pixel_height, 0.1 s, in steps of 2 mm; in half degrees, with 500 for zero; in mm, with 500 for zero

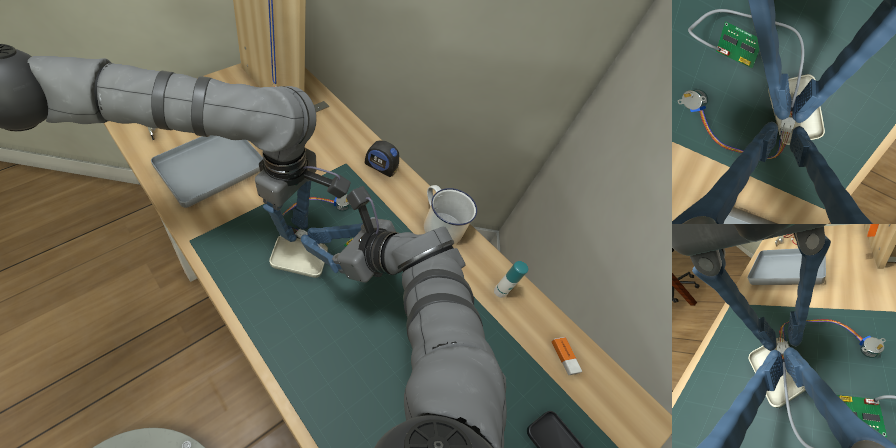R 5 647 421, -63 61 49, 61 -1 79, 2. L -31 649 449, 7 100 -2, -58 2 -81, 18. Camera 1496, 6 81 58, 100 -7 0

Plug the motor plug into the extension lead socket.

R312239424500500500498 L290224423499505500500
